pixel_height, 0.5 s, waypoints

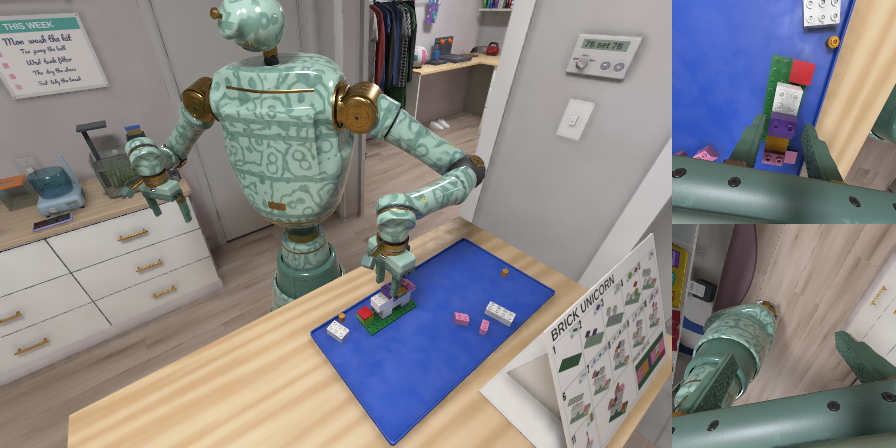R -538 538 796, 1 100 3, -95 0 32, 110. L 107 568 511, -1 100 -1, -55 0 84, 41. Base. Camera 686, -2 60 80, 100 3 0

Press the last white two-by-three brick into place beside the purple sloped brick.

R171214148 L358295125500573498503 B500500500
